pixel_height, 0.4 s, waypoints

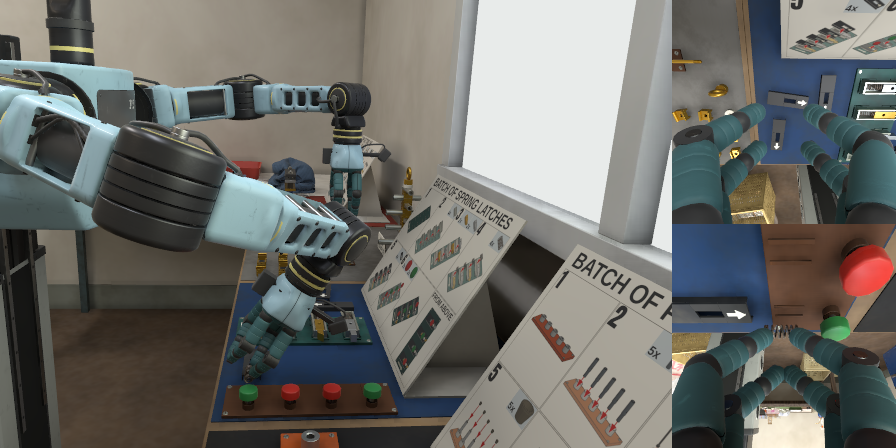R -110 365 682, -55 83 -5, 10 1 -99, 12, tips 19 -16 131, 19 12 131, -19 6 130, -19 -7 130. L 27 229 1092, 0 100 0, 10 0 -99, 30, tips 18 23 131, 19 -23 131, -19 -23 131, -19 23 131. Base. Camera 419, 1 24 97, 100 -4 0

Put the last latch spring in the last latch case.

R246318082508501483488t500502500i500495499m500496498r500503499 L343207190500500500501t500500500i500499500m500500500r500500500 B500500500
